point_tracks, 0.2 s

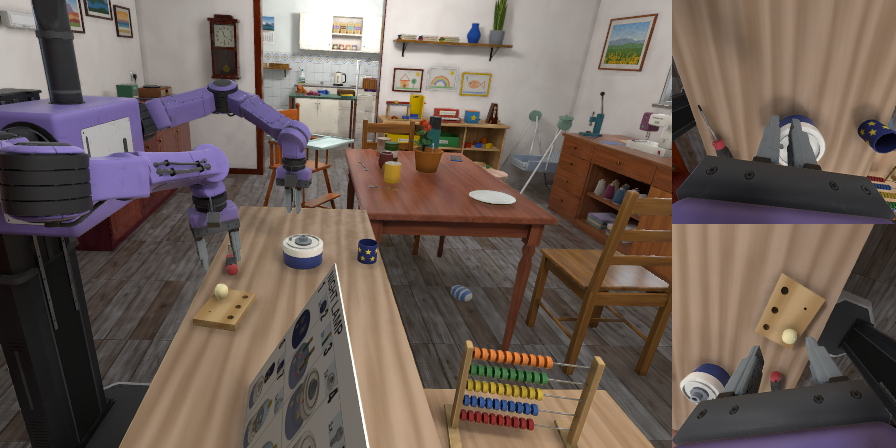R -252 76 920, 4 90 43, -87 24 -43, 60. L -125 -46 1241, -4 93 37, 99 9 -12, 16. Base. Camera 1328, 5 -93 -37
0: (210.9, 207.3, 0.868)
1: (237.6, 252.5, 0.937)
2: (201.5, 262.5, 0.903)
10: (293.2, 167.8, 1.196)
11: (298.8, 207.9, 1.239)
12: (287.0, 206.8, 1.243)
base: (0.000, 0.000, 0.000)

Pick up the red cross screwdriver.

0: (217.0, 206.9, 0.928)
1: (240.2, 248.7, 1.001)
2: (205.9, 256.2, 0.972)
10: (293.3, 167.9, 1.196)
11: (298.9, 208.1, 1.239)
12: (287.1, 207.0, 1.243)
